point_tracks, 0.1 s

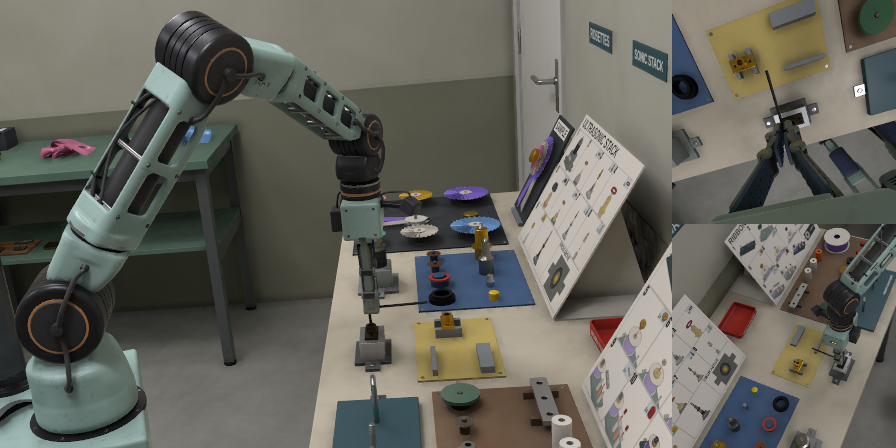R 58 127 1393, 10 95 31, -10 32 -94, 3. Base. Camera 646, -10 -94 -31
0: (363.7, 231.3, 1.355)
1: (370.5, 297.1, 1.403)
2: (369.6, 302.7, 1.382)
base: (0.000, 0.000, 0.000)

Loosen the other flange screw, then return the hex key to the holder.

0: (363.9, 233.6, 1.357)
1: (367.4, 299.9, 1.404)
2: (372.6, 304.0, 1.386)
